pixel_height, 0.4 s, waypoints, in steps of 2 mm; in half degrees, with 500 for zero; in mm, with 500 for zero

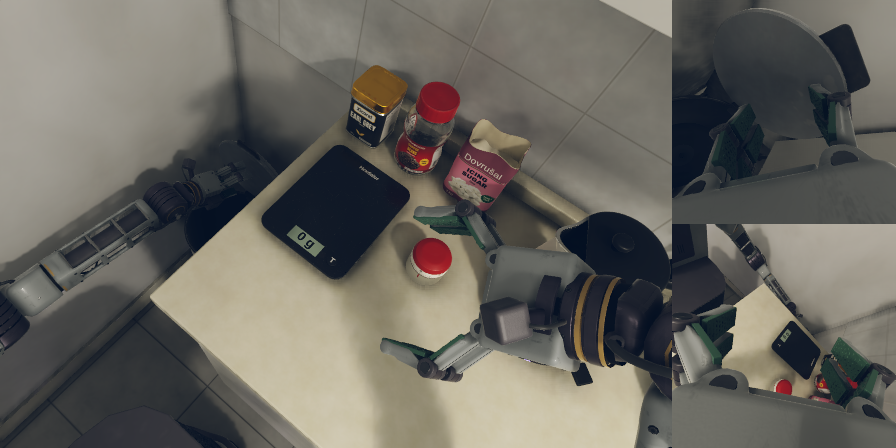R 113 411 162, -65 65 40, 24 -32 92, 112. L -164 1069 695, 57 51 65, 56 -82 15, 71. Camera 1607, 9 88 47, 100 -10 0

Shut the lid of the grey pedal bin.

R412281598 L232161301486481479500
